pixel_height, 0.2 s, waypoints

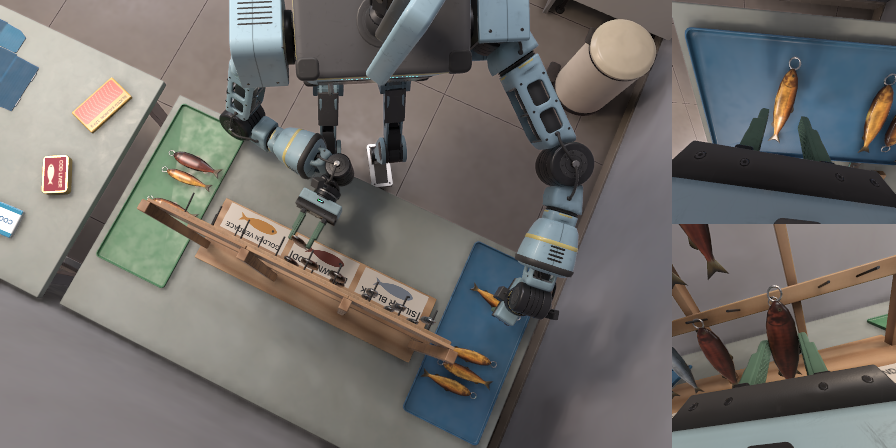R -84 1307 206, -47 0 -88, -88 3 47, 40. L 440 1385 52, 0 100 2, -57 2 -82, 42. Base. Camera 1447, 0 98 19, 100 0 0

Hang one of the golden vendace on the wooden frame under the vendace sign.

R310248138501494502498 L500301061 B500500500
